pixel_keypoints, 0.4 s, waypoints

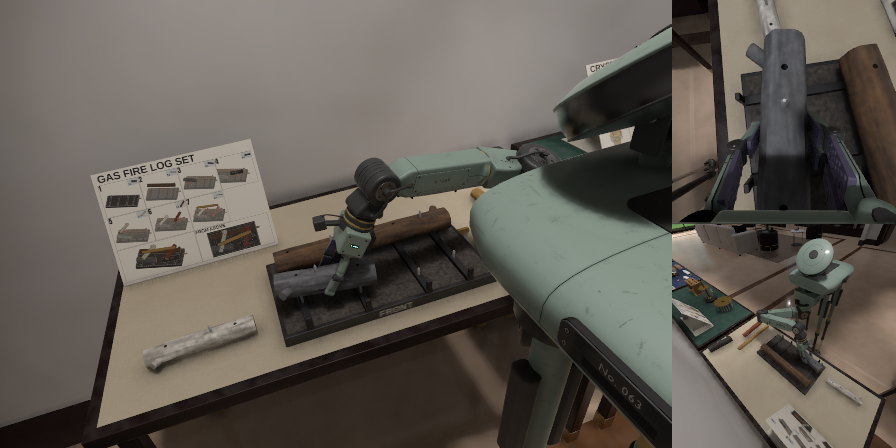R -13 115 920, -36 79 49, -11 -56 82, 53. Base. Camera 711, -12 -82 -57

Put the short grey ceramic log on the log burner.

R515518510496597514493569503 B500500500
